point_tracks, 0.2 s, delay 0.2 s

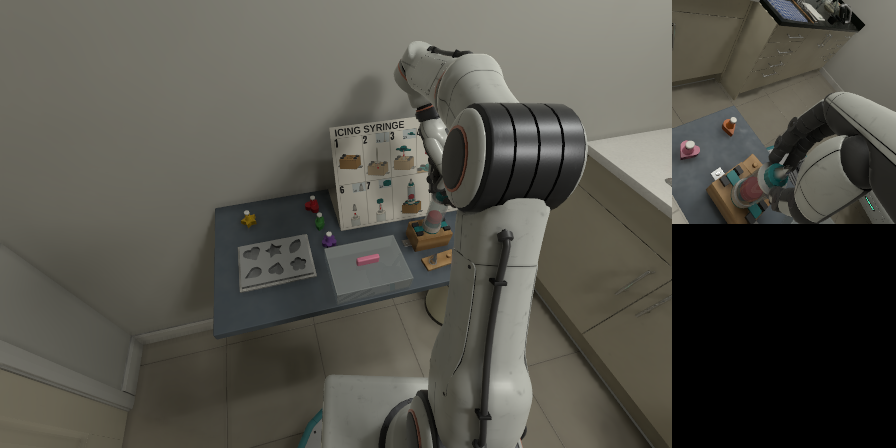R 270 -80 755, 0 64 77, 62 60 -51, 26, tips 15 40 176, 35 87 178, 9 89 178, -14 61 79, -31 60 72. Base. Head 2 50. Camera 719, 0 -65 -76
0: (458.2, 151.1, 0.663)
1: (436.0, 185.8, 0.766)
2: (451.0, 196.0, 0.743)
3: (0.015, 0.040, 0.176)
4: (0.035, 0.087, 0.178)
5: (0.009, 0.089, 0.178)
6: (-0.014, 0.061, 0.079)
7: (-0.031, 0.060, 0.072)
base: (0.000, 0.000, 0.000)
head: (0.029, 0.864)

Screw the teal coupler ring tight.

0: (458.2, 151.2, 0.663)
1: (432.9, 183.7, 0.772)
2: (454.4, 198.4, 0.738)
3: (0.020, 0.032, 0.176)
4: (0.034, 0.101, 0.178)
5: (0.009, 0.100, 0.178)
6: (-0.014, 0.056, 0.087)
7: (-0.030, 0.056, 0.081)
